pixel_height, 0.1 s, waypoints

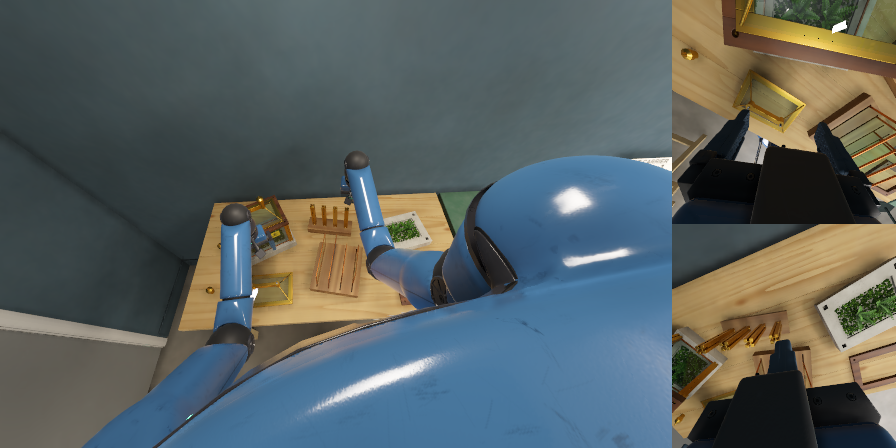R 67 715 574, 1 99 15, 100 0 -10, 0. L -276 739 352, 0 100 0, 89 0 46, 94. Base. Camera 957, 0 84 54, 100 0 0

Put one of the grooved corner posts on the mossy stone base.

R350199234500502500526 L258251218 B501500500
